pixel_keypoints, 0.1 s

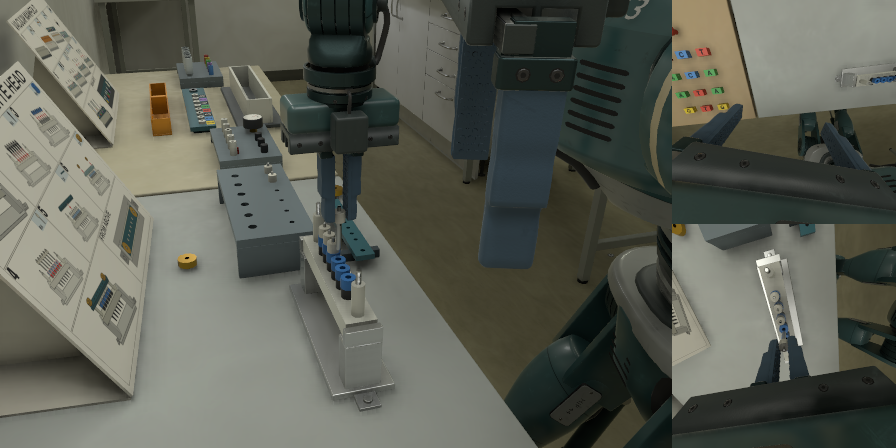R 3 -17 662, 0 89 46, 96 -12 24, 13. L 72 -22 300, 0 89 46, 7 -45 89, 110. Base. Camera 458, 0 -89 -46

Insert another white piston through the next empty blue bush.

R502314503492479505511476501
